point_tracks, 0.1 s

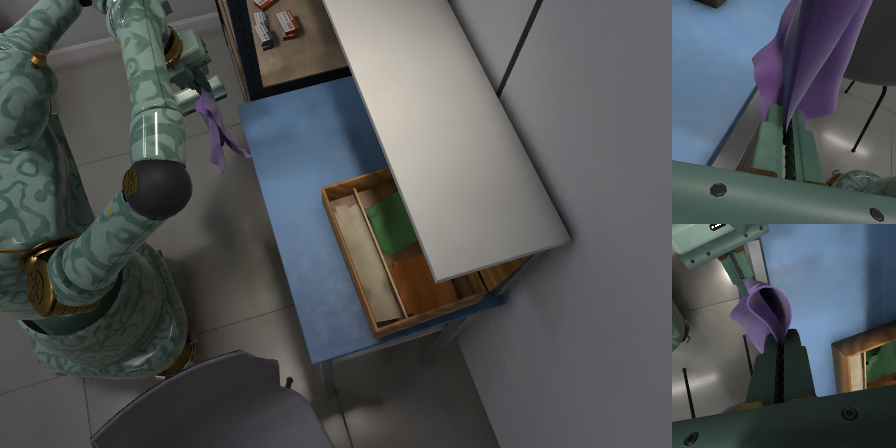R -258 -265 1068, 28 27 92, 89 -43 -15, 3. L -263 -204 1259, 45 88 13, -86 47 -21, 5. Base. Camera 1144, 0 -40 -92
0: (166.6, 51.2, 0.958)
1: (196.5, 88.7, 1.070)
2: (206.8, 83.1, 1.066)
10: (194.4, 85.4, 1.244)
11: (214.8, 136.0, 1.257)
12: (224.6, 131.3, 1.262)
base: (0.000, 0.000, 0.000)

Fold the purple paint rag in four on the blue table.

0: (166.4, 51.1, 0.957)
1: (197.1, 88.1, 1.069)
2: (205.9, 83.3, 1.066)
10: (195.2, 87.9, 1.249)
11: (215.0, 138.4, 1.262)
12: (225.8, 133.3, 1.268)
